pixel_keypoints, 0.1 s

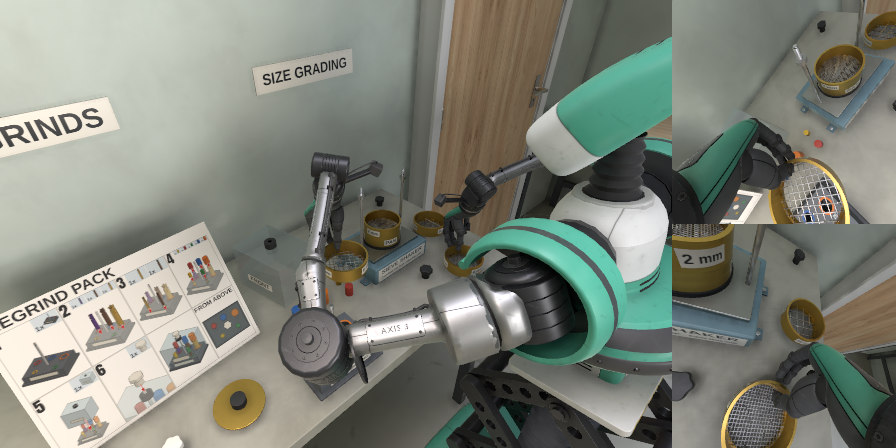R 351 61 1068, 11 95 30, -19 -28 94, 17, tips 15 31 125, 24 64 125, 6 63 125, -10 40 66, -22 39 60. L -1 45 846, 16 94 31, 33 25 -91, 0, tips 15 -38 124, 24 -52 125, 7 -53 125, -10 -43 56, -22 -42 51. Base. Camera 712, -5 -82 -56

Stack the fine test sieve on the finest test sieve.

R617478508620537512614533504t500505500i500496500m500495500r500500500l500500500 L490453500500529499497525499t502484494i498507497m499507497r500501500l500500500 B500500500
